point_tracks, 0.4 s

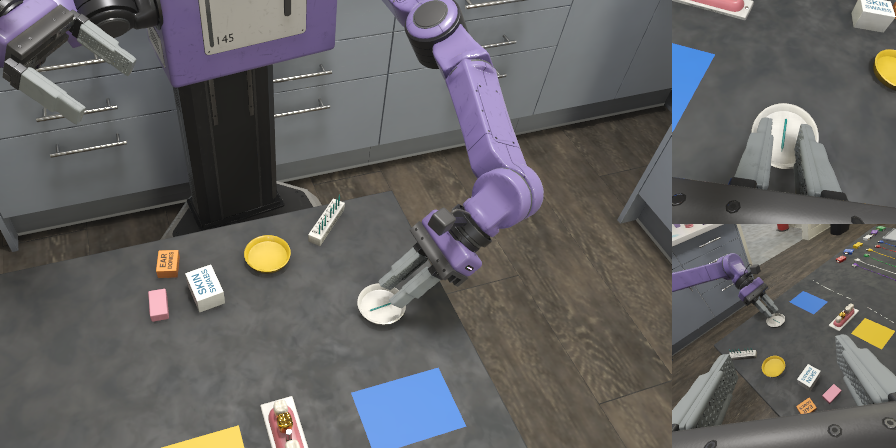R -284 -167 790, 80 58 16, -37 68 -63, 94. L 86 96 953, -71 65 29, -40 -70 59, 24. Camera 1643, 5 -65 -76
0: (10.8, 21.6, 0.771)
1: (125.5, 59.3, 0.826)
2: (69.0, 111.6, 0.754)
10: (457.2, 236.0, 0.919)
11: (387.5, 277.8, 0.966)
12: (401.4, 300.8, 0.940)

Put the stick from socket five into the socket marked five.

0: (10.9, 21.5, 0.771)
1: (125.5, 59.2, 0.826)
2: (69.0, 111.5, 0.754)
10: (452.8, 244.2, 0.934)
11: (384.1, 286.1, 0.975)
12: (394.5, 303.9, 0.956)
